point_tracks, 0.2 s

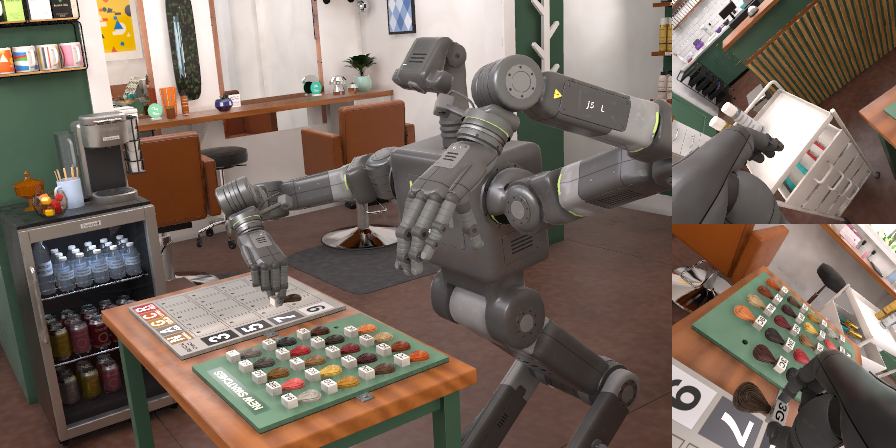R -121 147 1483, 8 96 25, 52 17 -84, 9, tips 15 29 124, 15 63 125, 6 44 66, -10 41 58, -21 40 53. L 133 34 930, 8 96 26, 84 -20 50, 96, tips 15 12 123, 21 -106 124, 4 -106 125, -13 -107 122, -28 -104 102. Base. Camera 1430, -8 -96 -26
0: (268.7, 239.0, 1.453)
1: (271.8, 294.2, 1.495)
2: (278.3, 297.9, 1.471)
3: (0.015, 0.029, 0.124)
4: (0.015, 0.063, 0.125)
5: (0.006, 0.044, 0.066)
6: (-0.010, 0.041, 0.058)
7: (-0.021, 0.040, 0.053)
10: (435.7, 156.1, 0.899)
11: (474.4, 239.9, 0.958)
12: (403.5, 260.3, 0.901)
13: (0.015, 0.012, 0.123)
14: (0.021, -0.106, 0.124)
15: (0.004, -0.106, 0.125)
16: (-0.013, -0.107, 0.122)
17: (-0.028, -0.104, 0.102)
base: (0.000, 0.000, 0.000)

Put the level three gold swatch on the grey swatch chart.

0: (237.6, 238.6, 1.476)
1: (242.2, 293.5, 1.515)
2: (246.3, 296.0, 1.498)
3: (0.017, 0.046, 0.119)
4: (0.018, 0.046, 0.119)
5: (0.006, 0.044, 0.063)
6: (-0.010, 0.041, 0.057)
7: (-0.021, 0.041, 0.051)
10: (435.8, 156.2, 0.898)
11: (474.5, 239.9, 0.958)
12: (403.6, 260.4, 0.900)
